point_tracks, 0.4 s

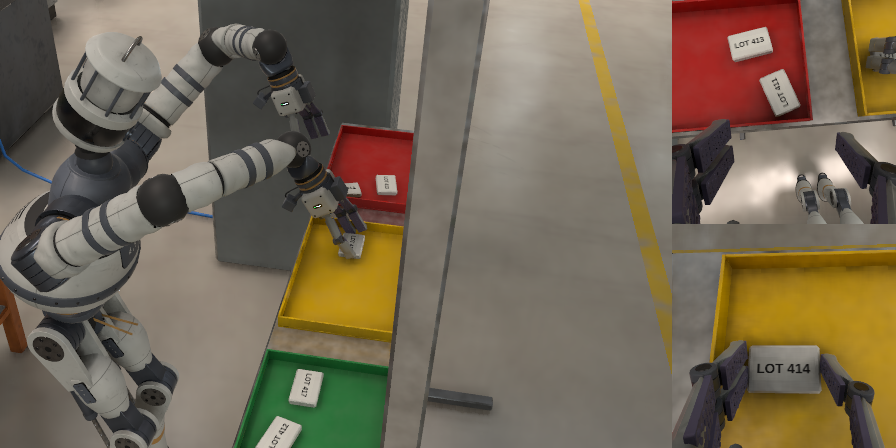R 31 29 1568, 48 74 47, -17 61 -78, 69. L -51 -173 1685, 36 81 47, -24 57 -79, 95. Camera 1972, 4 -81 -59
0: (320.8, 192.7, 1.512)
1: (353.4, 224.1, 1.603)
2: (346.8, 251.6, 1.534)
10: (290.0, 94.2, 1.629)
11: (304.1, 156.6, 1.639)
12: (318.4, 130.7, 1.730)

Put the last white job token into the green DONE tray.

0: (321.6, 183.4, 1.496)
1: (354.0, 217.4, 1.583)
2: (348.2, 241.4, 1.523)
10: (290.0, 94.3, 1.629)
11: (304.1, 156.6, 1.639)
12: (318.4, 130.7, 1.730)
